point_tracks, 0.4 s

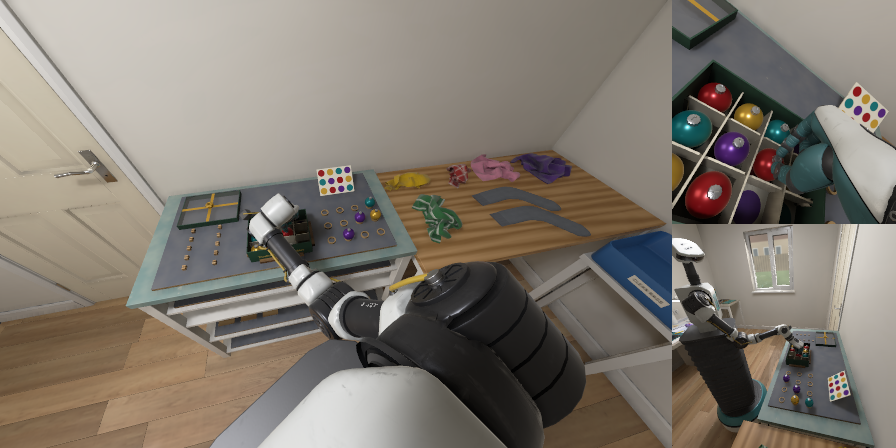R -183 12 843, 0 66 76, -13 -75 65, 0, tips 15 36 124, 16 57 126, 7 45 63, -10 43 56, -22 42 51. Base. Head -42 49. Camera 717, 0 -66 -75
0: (279.2, 202.7, 0.752)
1: (285.2, 228.3, 0.836)
2: (285.3, 224.2, 0.849)
3: (0.015, 0.036, 0.124)
4: (0.016, 0.057, 0.126)
5: (0.007, 0.045, 0.063)
6: (-0.010, 0.043, 0.056)
7: (-0.022, 0.042, 0.051)
base: (0.000, 0.000, 0.000)
head: (-0.732, 0.851)

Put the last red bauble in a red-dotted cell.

0: (279.1, 201.8, 0.748)
1: (285.1, 228.2, 0.831)
2: (285.3, 222.9, 0.847)
3: (0.015, 0.032, 0.124)
4: (0.015, 0.061, 0.126)
6: (-0.011, 0.042, 0.056)
7: (-0.021, 0.041, 0.051)
